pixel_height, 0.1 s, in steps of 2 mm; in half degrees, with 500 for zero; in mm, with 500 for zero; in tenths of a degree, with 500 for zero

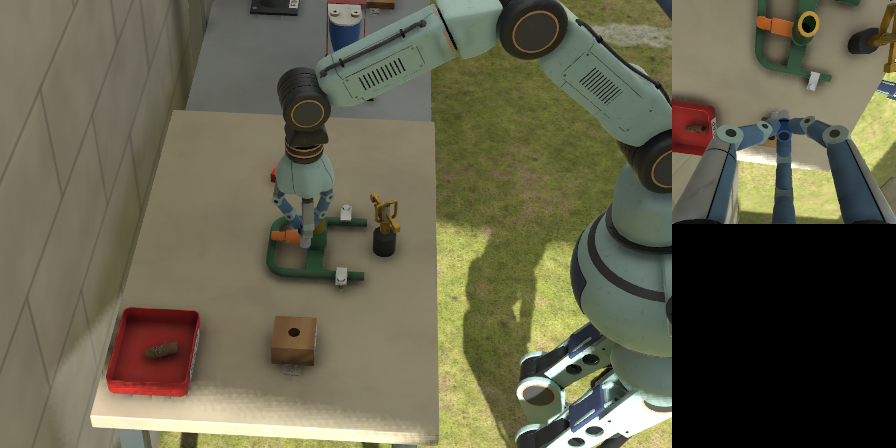R -33 1240 1335, 0 100 -1, 93 -1 -37, 11, tips 0 -13 146, 12 7 146, -12 7 146. Base. Camera 2265, 1 68 73, 100 -1 0

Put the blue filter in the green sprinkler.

R309203513501510500489t500512494i485492491m515491491 B500500500
